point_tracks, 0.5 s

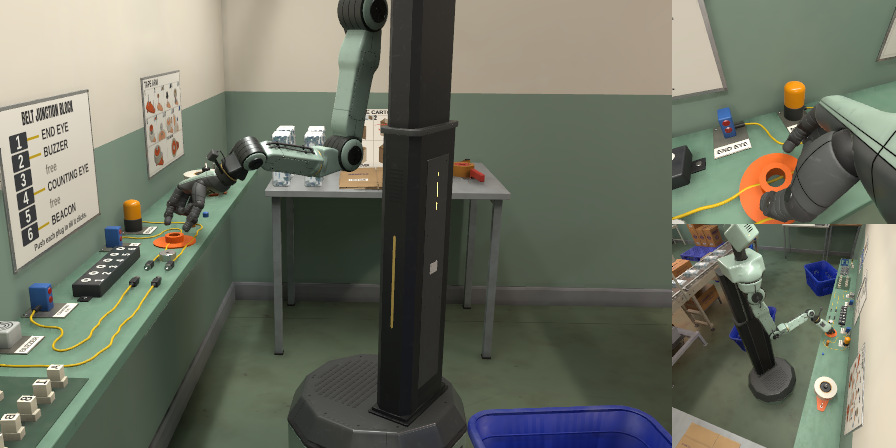R -413 -5 1735, -38 90 -18, -75 -19 63, 40, tips 20 16 149, 19 96 150, 8 53 89, -13 49 80. Base. Camera 533, 1 -96 -28
0: (196.5, 180.2, 1.757)
1: (184.0, 223.3, 1.716)
2: (170.3, 219.0, 1.753)
3: (0.020, 0.016, 0.149)
4: (0.019, 0.096, 0.150)
5: (0.008, 0.053, 0.089)
6: (-0.013, 0.049, 0.080)
base: (0.000, 0.000, 0.000)

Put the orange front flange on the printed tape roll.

0: (195.1, 187.6, 1.759)
1: (182.1, 230.6, 1.719)
2: (169.4, 226.5, 1.754)
3: (0.019, 0.020, 0.149)
4: (0.019, 0.093, 0.150)
